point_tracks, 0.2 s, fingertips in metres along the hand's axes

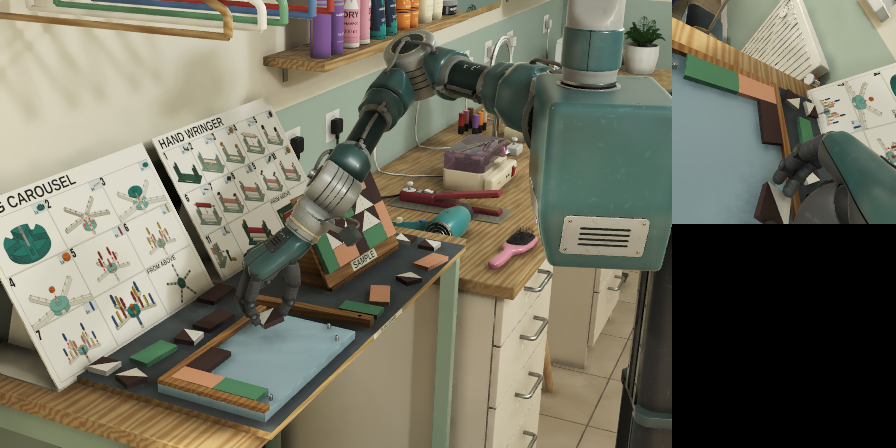R -107 140 1529, -9 88 46, -89 14 -44, 32, tips 14 22 124, 23 71 126, 7 66 125, -10 42 58, -22 41 53. Base. Camera 1609, 1 -94 -34
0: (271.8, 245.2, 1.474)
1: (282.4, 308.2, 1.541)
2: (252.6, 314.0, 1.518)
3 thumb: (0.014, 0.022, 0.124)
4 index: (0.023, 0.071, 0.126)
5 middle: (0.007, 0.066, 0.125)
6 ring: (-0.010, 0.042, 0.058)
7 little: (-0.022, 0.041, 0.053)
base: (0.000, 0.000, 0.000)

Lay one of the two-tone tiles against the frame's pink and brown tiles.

0: (264.2, 250.6, 1.451)
1: (268.0, 315.3, 1.514)
2: (248.5, 321.0, 1.493)
3 thumb: (0.014, 0.028, 0.123)
4 index: (0.023, 0.070, 0.125)
5 middle: (0.006, 0.060, 0.123)
6 ring: (-0.011, 0.043, 0.058)
7 little: (-0.021, 0.041, 0.053)
